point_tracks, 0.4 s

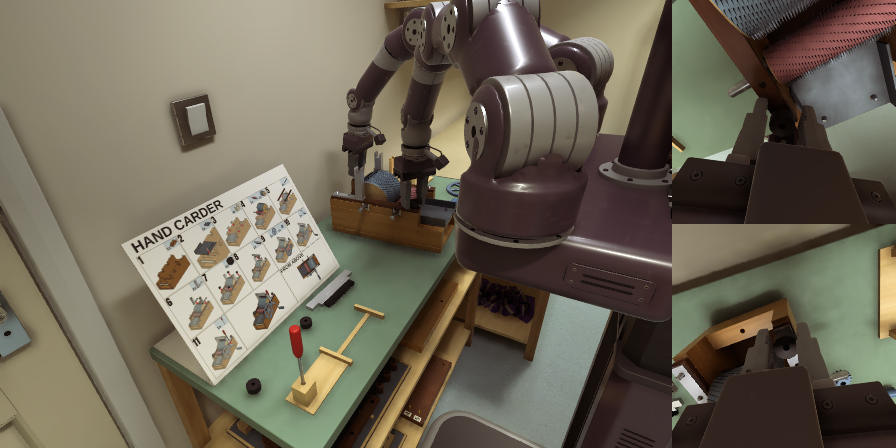R 64 -168 1193, -2 82 57, 63 -43 64, 27. L 202 -60 992, 6 87 49, 93 -22 28, 35. Base. Camera 581, -7 -87 -48
0: (357.7, 132.9, 1.124)
1: (350.9, 172.0, 1.177)
2: (359.9, 166.9, 1.208)
10: (414.1, 156.2, 0.934)
11: (421.3, 198.0, 1.000)
12: (403.0, 202.3, 0.985)
base: (0.000, 0.000, 0.000)

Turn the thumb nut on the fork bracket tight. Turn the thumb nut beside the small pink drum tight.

0: (356.1, 133.5, 1.125)
1: (349.3, 172.5, 1.179)
2: (358.3, 167.4, 1.209)
10: (411.7, 156.4, 0.937)
11: (418.2, 198.2, 1.003)
12: (401.5, 202.2, 0.988)
